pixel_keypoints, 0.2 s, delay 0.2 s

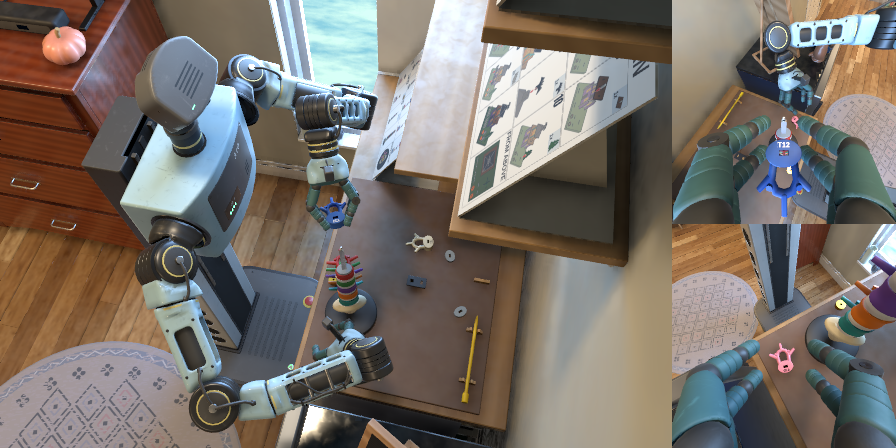R -9 271 1373, -36 6 93, 69 -65 31, 49, tips 19 -33 131, 19 32 131, -19 32 131, -19 -33 131. L 0 -10 1243, 17 94 29, -98 18 -1, 27, tips 19 22 131, 19 -22 131, -19 -25 132, -19 24 132. Base. Camera 2257, -8 -50 -87

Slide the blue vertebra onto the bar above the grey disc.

R515688500484696499507659501i500500500m500500500r500500499 L492428489t500500500i500500500m500525491r500475491 B500500500
